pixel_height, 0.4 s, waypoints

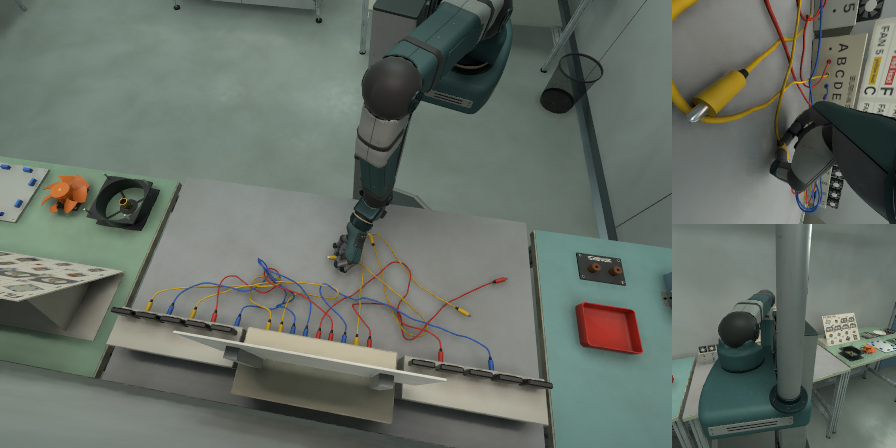R -21 940 353, -67 74 -3, 8 4 -100, 1, tips 18 34 106, 19 56 108, 7 44 67. Base. Camera 943, -1 90 44, 100 1 0

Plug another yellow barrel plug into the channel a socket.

R342262042510483504499t500507497i501493497m500500496
